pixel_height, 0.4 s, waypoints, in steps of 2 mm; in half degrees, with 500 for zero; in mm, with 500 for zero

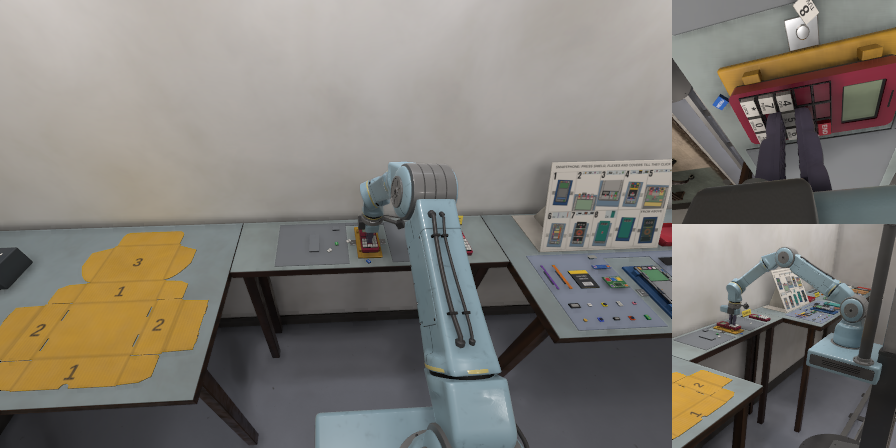R 114 691 674, -1 100 1, -5 -1 100, 9. Camera 1537, 0 68 73, 100 0 0

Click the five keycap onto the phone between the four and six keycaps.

R369238423499500500507
